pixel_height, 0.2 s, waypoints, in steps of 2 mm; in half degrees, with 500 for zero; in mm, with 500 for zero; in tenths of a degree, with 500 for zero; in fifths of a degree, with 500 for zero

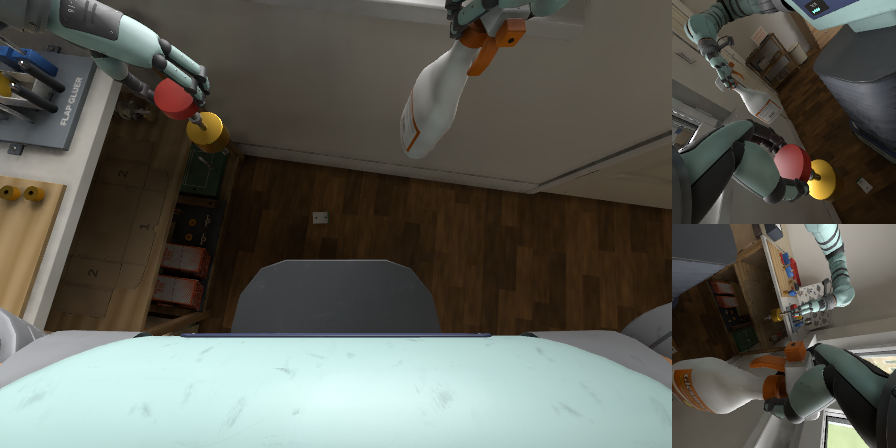R 148 223 247, 0 90 43, -100 0 0, 25, tips 12 20 104, 18 58 106, 3 56 105. L -205 291 214, 0 100 0, -100 0 0, 44, tips 14 -11 104, 17 -68 105, 4 -68 105. Base. Head 0 62. Camera 1174, 0 99 17, 100 0 0

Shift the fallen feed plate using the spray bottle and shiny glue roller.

R454058455500500500485t503532487i499478492m501489495 L196117420500500500485t503463488i499523495m501514496 B500500500
